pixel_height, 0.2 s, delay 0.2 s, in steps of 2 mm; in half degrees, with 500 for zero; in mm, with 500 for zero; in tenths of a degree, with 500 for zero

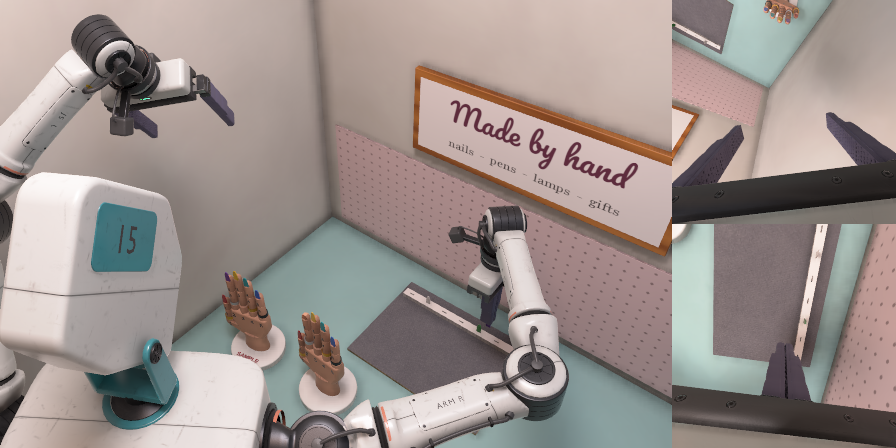R 252 987 770, 1 100 1, 65 -1 76, 1. L -280 551 862, 15 82 55, -99 15 4, 128. Base. Camera 1930, -4 68 73, 100 6 0

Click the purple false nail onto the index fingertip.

R443296505500501501499 L189122690 B500500500
